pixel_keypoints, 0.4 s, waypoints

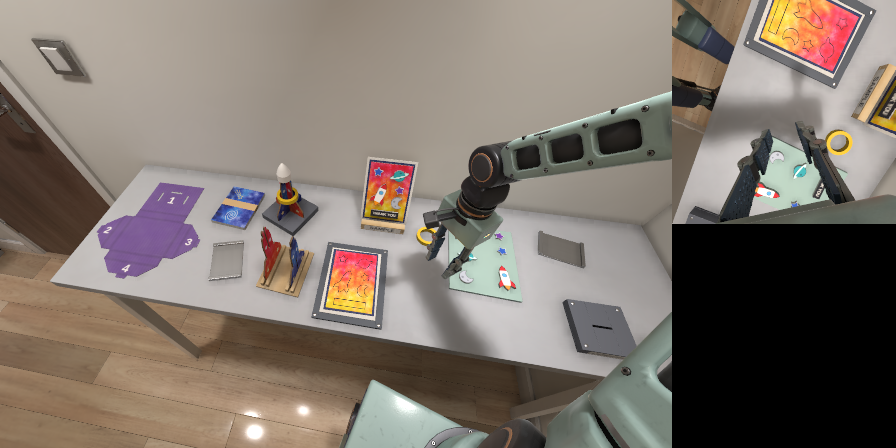R 239 85 693, -6 63 77, -50 -69 53, 43. Base. Camera 694, 0 -61 -79

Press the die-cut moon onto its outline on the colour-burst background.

R654512526638577519624539529
